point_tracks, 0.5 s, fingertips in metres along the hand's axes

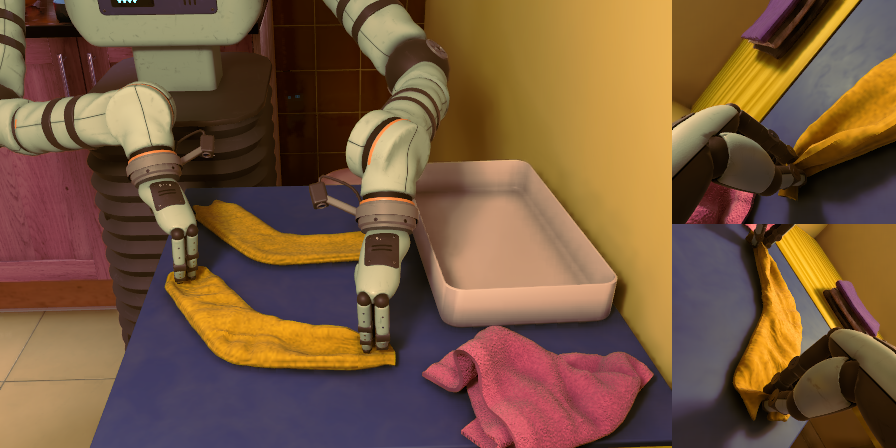R -182 59 838, 3 91 42, 40 37 -84, 0, tips 11 32 105, 18 39 105, 3 40 106. L 38 122 719, 0 91 41, 6 -41 91, 0, tips 13 -32 105, 18 -43 106, 3 -38 105. Base. Camera 1271, -1 -88 -48
0: (173.0, 179.4, 0.788)
1: (184.1, 267.8, 0.847)
2: (187.6, 274.8, 0.830)
3 thumb: (0.011, 0.032, 0.105)
4 index: (0.018, 0.039, 0.105)
5 middle: (0.003, 0.040, 0.106)
10: (373.4, 236.1, 0.670)
11: (371.3, 334.0, 0.729)
12: (371.0, 344.8, 0.710)
13 thumb: (0.013, -0.032, 0.105)
14 index: (0.018, -0.043, 0.106)
15 middle: (0.003, -0.038, 0.105)
base: (0.000, 0.000, 0.000)

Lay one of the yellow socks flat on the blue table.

0: (160.8, 112.9, 0.785)
1: (172.8, 206.4, 0.843)
2: (177.1, 212.0, 0.826)
3 thumb: (0.019, 0.073, 0.079)
4 index: (0.014, 0.015, 0.089)
5 middle: (0.005, 0.024, 0.096)
10: (366.8, 152.4, 0.677)
11: (365.2, 256.0, 0.736)
12: (365.9, 264.7, 0.718)
13 thumb: (0.019, -0.074, 0.079)
14 index: (0.015, -0.017, 0.089)
15 middle: (0.004, -0.026, 0.097)
